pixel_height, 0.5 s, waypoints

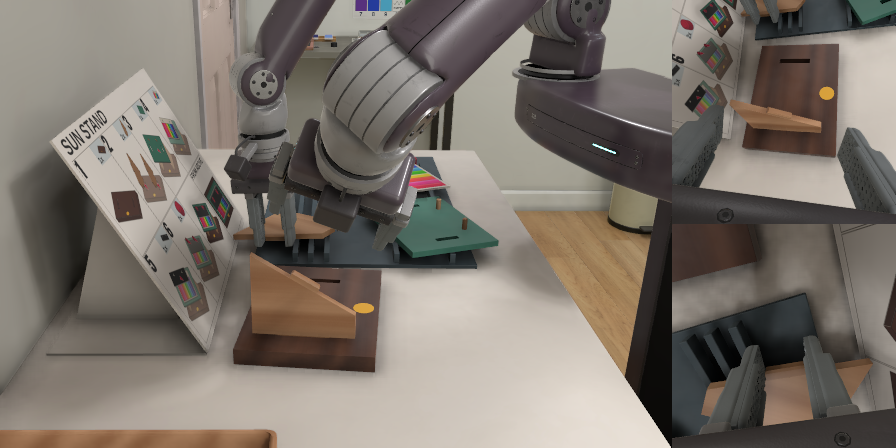R -84 412 955, 8 100 1, -99 8 13, 33. L -2 256 644, -15 68 72, 95 31 -9, 94. Base. Camera 443, 0 38 92, 100 -1 0

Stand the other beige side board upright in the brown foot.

R274209071500500501467 L330214187 B500500500
